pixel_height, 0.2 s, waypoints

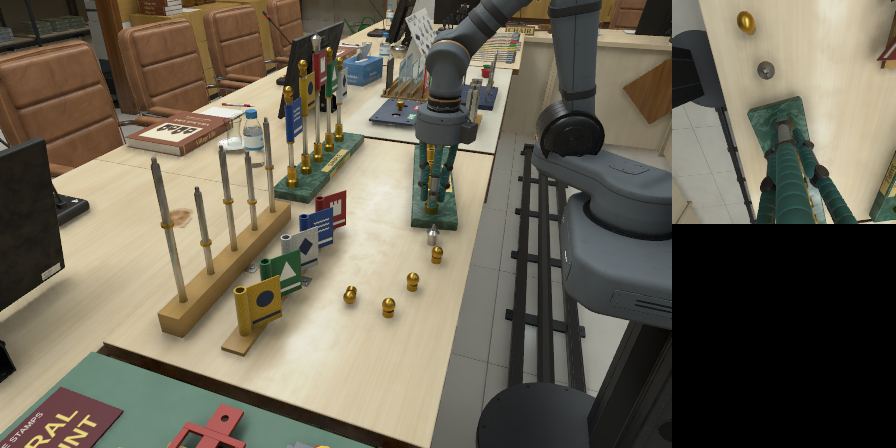R 213 475 904, 0 100 0, -95 1 -32, 27. Base. Camera 535, 0 52 86, 100 0 0

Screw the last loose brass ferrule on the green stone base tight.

R432197060500505500485 B500500500
